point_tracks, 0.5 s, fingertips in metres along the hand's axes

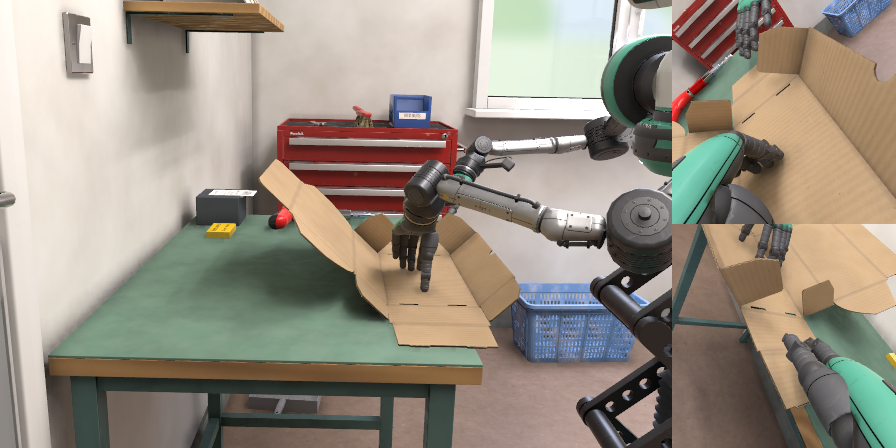R 273 12 1550, -10 98 14, -73 3 -68, 29, tips 56 104 74, 27 143 97, 4 154 102, -18 145 97, -40 123 85. L 158 95 1198, -3 97 26, -1 26 -97, 96, tips 15 12 123, 21 -106 124, 4 -107 126, -12 -107 121, -28 -104 102. Base. Camera 1152, 2 -97 -22
0: (453.9, 178.7, 1.533)
1: (453.9, 227.7, 1.567)
2: (441.4, 228.4, 1.533)
3 thumb: (0.056, 0.104, 0.074)
4 index: (0.027, 0.143, 0.097)
5 middle: (0.004, 0.154, 0.102)
6 ring: (-0.018, 0.145, 0.097)
7 little: (-0.040, 0.123, 0.085)
10: (423.9, 211.5, 1.167)
11: (423.6, 284.6, 1.142)
12: (416.0, 263.8, 1.254)
13 thumb: (0.015, 0.012, 0.123)
14 index: (0.021, -0.106, 0.124)
15 middle: (0.004, -0.107, 0.126)
16 ring: (-0.012, -0.107, 0.121)
17 little: (-0.028, -0.104, 0.102)
base: (0.000, 0.000, 0.000)

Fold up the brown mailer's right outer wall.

0: (487.7, 201.4, 1.569)
1: (479.6, 250.3, 1.583)
2: (470.1, 246.8, 1.546)
3 thumb: (0.056, 0.104, 0.075)
5 middle: (0.004, 0.153, 0.103)
10: (422.7, 216.9, 1.172)
11: (423.4, 289.7, 1.144)
12: (415.6, 269.6, 1.257)
13 thumb: (0.015, 0.007, 0.123)
15 middle: (0.002, -0.109, 0.126)
16 ring: (-0.012, -0.107, 0.122)
